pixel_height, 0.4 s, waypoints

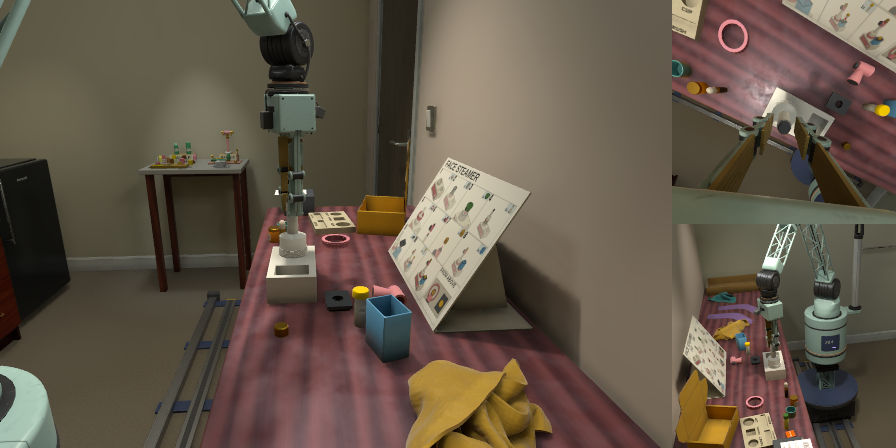R -102 239 950, 0 100 0, 40 0 -91, 43. Base. Camera 423, 0 29 96, 100 0 0

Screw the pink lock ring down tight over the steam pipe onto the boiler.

R293191209
